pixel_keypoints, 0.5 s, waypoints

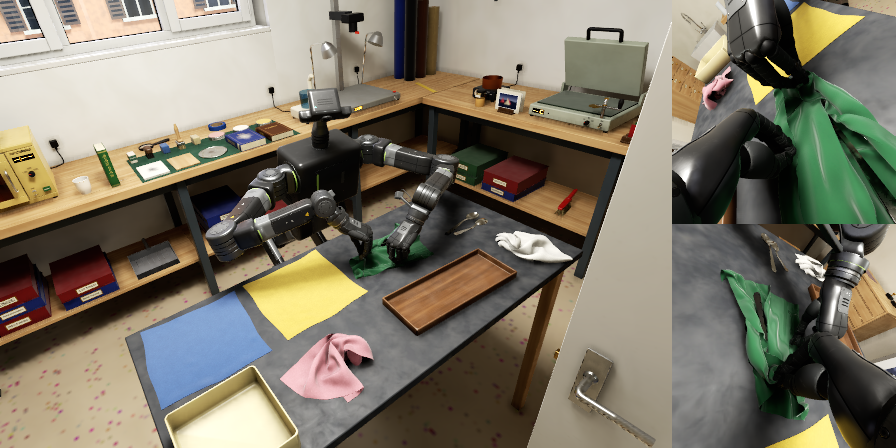R 79 88 1291, 7 83 55, 100 -6 -3, 0, tips 13 48 124, 22 51 126, 4 48 126, -13 47 122, -28 49 109. L 200 114 1290, 8 84 54, 80 -38 47, 0, tips 16 -48 123, 24 -52 125, 6 -49 124, -10 -42 60, -21 -41 54. Base. Camera 823, -8 -84 -54

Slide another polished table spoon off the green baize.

R522493500t507533482i496478489m501490494r500500500l500500500 L561508504563552504558556504t504472484i496515493m498513492r499499496l500499497 B500500500
